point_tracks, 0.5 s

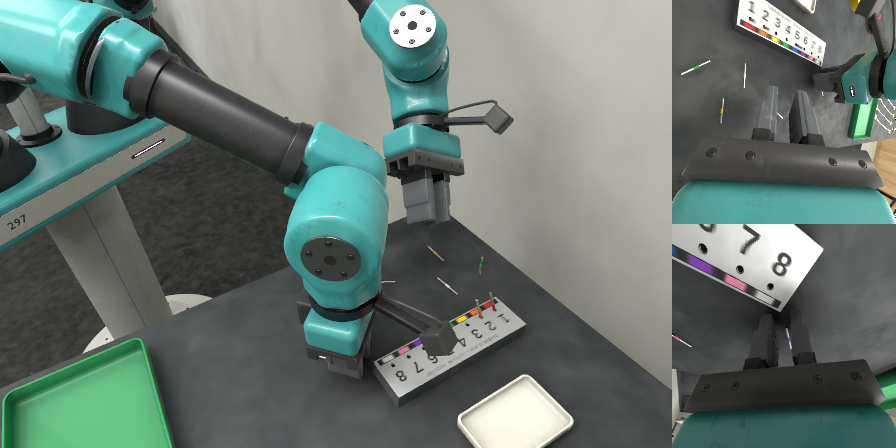R 15 149 522, 7 77 64, -34 62 -71, 17. L 115 -13 573, 5 99 -15, -78 -6 -62, 17. Camera 467, -6 -77 -64
0: (342.0, 281.6, 0.446)
1: (353.3, 341.1, 0.535)
2: (343.0, 367.9, 0.509)
10: (419.5, 121.0, 0.592)
11: (417.2, 211.8, 0.562)
12: (436.7, 213.9, 0.585)

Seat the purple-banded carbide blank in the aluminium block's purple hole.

0: (342.5, 288.2, 0.450)
1: (353.7, 346.2, 0.540)
2: (343.6, 373.0, 0.514)
10: (419.5, 121.1, 0.591)
11: (417.2, 211.9, 0.562)
12: (436.7, 214.0, 0.585)
